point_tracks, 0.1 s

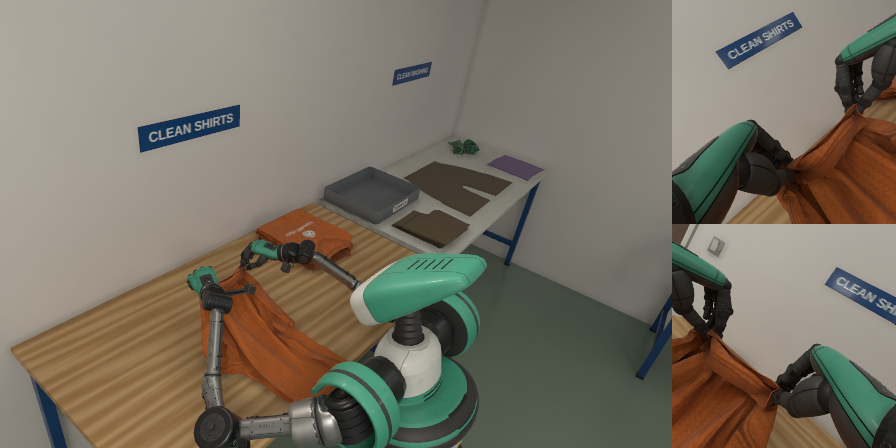R -302 138 1588, -66 59 46, -71 -69 -12, 0, tips 17 39 125, 22 52 126, 7 48 126, -13 47 121, -27 49 109. L -397 191 1479, -31 40 86, 35 89 -29, 0, tips 14 -38 124, 21 -52 126, 3 -50 125, -13 -47 121, -28 -49 109. Base. Camera 1964, 11 -85 -51
0: (265.3, 243.9, 1.533)
1: (245.9, 266.8, 1.589)
2: (241.4, 262.7, 1.587)
3: (0.017, 0.039, 0.125)
4: (0.022, 0.052, 0.126)
5: (0.007, 0.048, 0.126)
6: (-0.013, 0.047, 0.121)
7: (-0.027, 0.049, 0.109)
10: (209.1, 273.0, 1.375)
11: (206.7, 288.1, 1.476)
12: (205.0, 282.1, 1.482)
13: (0.014, -0.038, 0.124)
14: (0.021, -0.052, 0.126)
15: (0.003, -0.050, 0.125)
16: (-0.013, -0.047, 0.121)
17: (-0.028, -0.049, 0.109)
base: (0.000, 0.000, 0.000)

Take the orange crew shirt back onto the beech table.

0: (265.4, 243.9, 1.533)
1: (246.0, 266.8, 1.589)
2: (241.5, 262.6, 1.587)
3: (0.019, 0.072, 0.109)
4: (0.019, 0.030, 0.116)
5: (0.005, 0.039, 0.121)
7: (-0.027, 0.050, 0.109)
10: (209.2, 273.0, 1.375)
11: (206.8, 288.1, 1.476)
12: (205.1, 282.0, 1.481)
13: (0.019, -0.071, 0.109)
14: (0.019, -0.031, 0.117)
15: (0.004, -0.042, 0.121)
16: (-0.012, -0.046, 0.122)
base: (0.030, 0.001, 0.002)
